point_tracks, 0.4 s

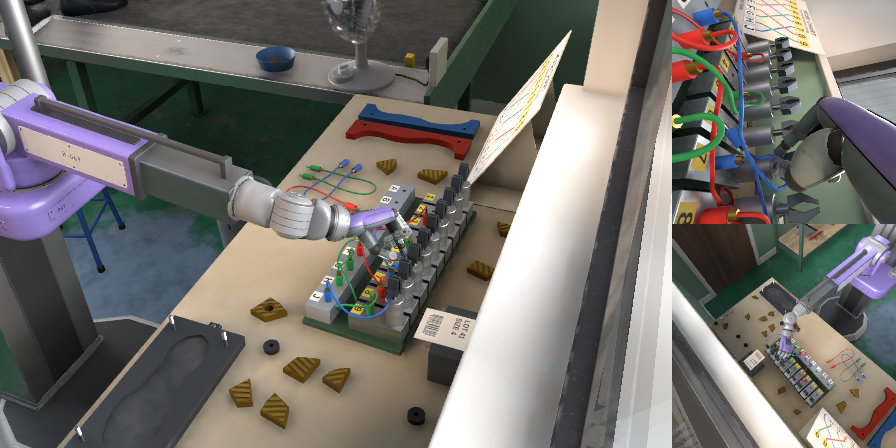R 124 55 1304, 66 72 20, 66 -69 31, 0, tips 16 39 121, 18 51 120, 6 35 81, -8 31 74, -17 31 66. Base. Camera 962, -4 -79 -61
0: (359.7, 205.6, 1.281)
1: (398.6, 256.6, 1.301)
2: (405.4, 249.1, 1.308)
3: (0.016, 0.039, 0.121)
4: (0.018, 0.051, 0.120)
5: (0.006, 0.035, 0.081)
6: (-0.008, 0.031, 0.074)
7: (-0.017, 0.031, 0.066)
base: (0.000, 0.000, 0.000)

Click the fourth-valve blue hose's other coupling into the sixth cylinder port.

0: (356.5, 177.6, 1.264)
1: (396.0, 229.7, 1.285)
2: (402.9, 222.2, 1.291)
3: (0.016, 0.051, 0.118)
4: (0.019, 0.040, 0.116)
5: (0.006, 0.034, 0.079)
6: (-0.008, 0.030, 0.071)
7: (-0.016, 0.031, 0.065)
